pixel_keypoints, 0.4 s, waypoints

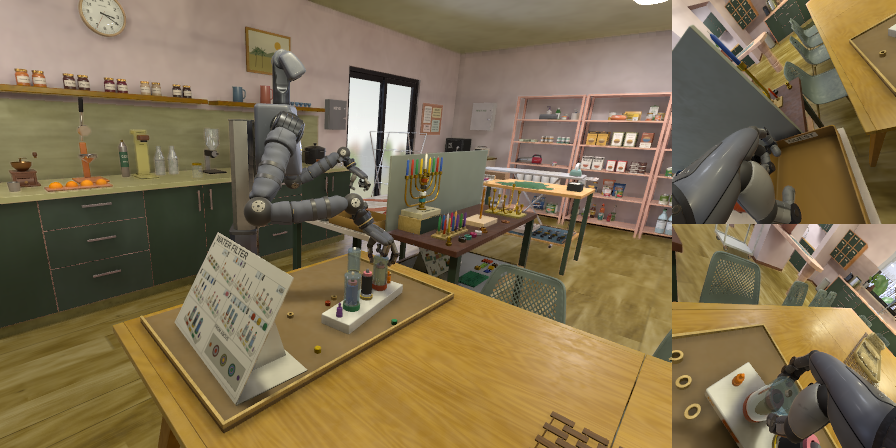R 156 127 1242, -3 96 27, 96 10 -26, 46, tips 15 16 124, 24 76 126, 6 77 126, -10 42 56, -22 42 51. L 125 -176 1932, -3 96 26, -92 -13 36, 28, tips 16 -17 107, 16 -77 108, 6 -44 74, -10 -40 66, -21 -39 59. Base. Camera 1361, 3 -96 -27

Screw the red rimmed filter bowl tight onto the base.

R546503500539549510548557489t501518497i499490499m500491498r500500500l501499501 L523417500519449498525451501t500500500i500501500m500500500r500500499l500500500 B500500500
